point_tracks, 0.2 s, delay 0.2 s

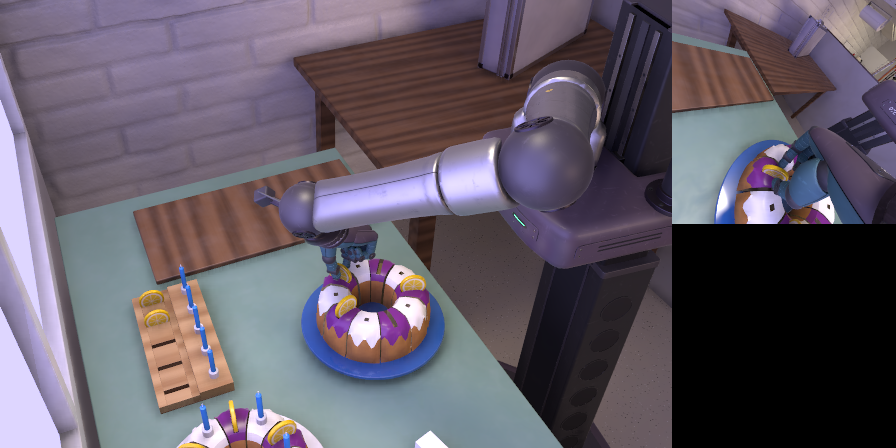R 10 73 1193, 0 77 64, 56 -53 63, 7, tips 15 31 124, 15 61 126, 7 44 72, -10 40 64, -21 39 58. Base. Camera 945, 0 -76 -65
0: (341.3, 210.9, 1.116)
1: (336.3, 270.5, 1.185)
2: (345.1, 261.5, 1.202)
3: (0.015, 0.031, 0.124)
4: (0.015, 0.061, 0.126)
5: (0.007, 0.044, 0.072)
6: (-0.010, 0.040, 0.064)
7: (-0.021, 0.039, 0.058)
base: (0.000, 0.000, 0.000)

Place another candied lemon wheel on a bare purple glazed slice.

0: (341.4, 206.9, 1.111)
1: (336.1, 267.4, 1.178)
2: (345.7, 257.6, 1.197)
3: (0.015, 0.030, 0.124)
4: (0.015, 0.064, 0.126)
5: (0.007, 0.044, 0.074)
6: (-0.010, 0.040, 0.065)
7: (-0.021, 0.039, 0.059)
